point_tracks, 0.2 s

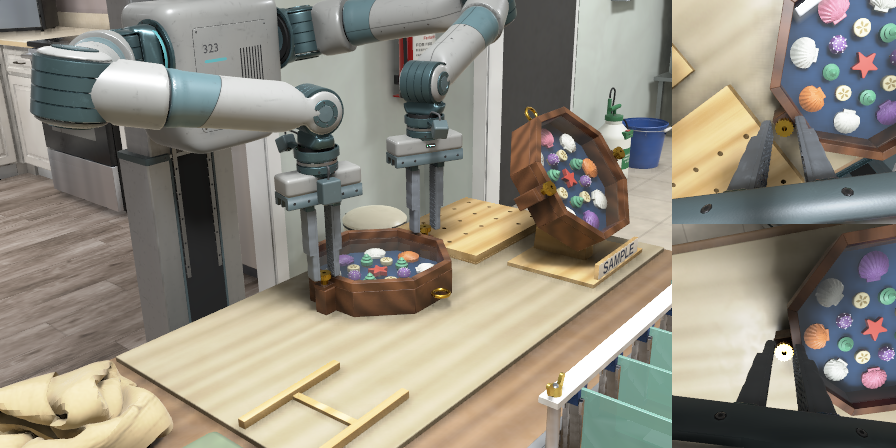R -19 73 1212, 5 94 34, 87 -21 44, 24. L 163 -1 1389, 4 94 34, -94 16 -31, 29. Base. Camera 566, -5 -94 -34
0: (318.4, 197.3, 1.171)
1: (310.7, 271.8, 1.202)
2: (334.9, 265.3, 1.222)
10: (423.6, 159.0, 1.348)
11: (411.7, 224.4, 1.381)
12: (436.0, 220.2, 1.396)
base: (0.000, 0.000, 0.000)

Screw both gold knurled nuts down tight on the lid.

0: (318.3, 197.3, 1.170)
1: (307.8, 272.5, 1.200)
2: (337.3, 264.6, 1.223)
10: (423.4, 158.9, 1.347)
11: (410.4, 224.5, 1.381)
12: (437.3, 219.8, 1.397)
